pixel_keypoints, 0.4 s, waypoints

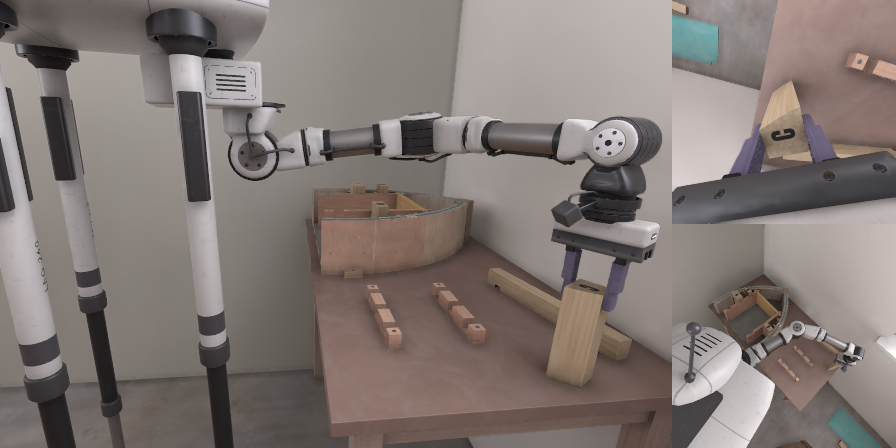R 379 106 534, -2 96 26, -57 -23 79, 44. Base. Camera 386, 2 -96 -27

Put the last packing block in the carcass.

R773445477777574486735556472 B500500500
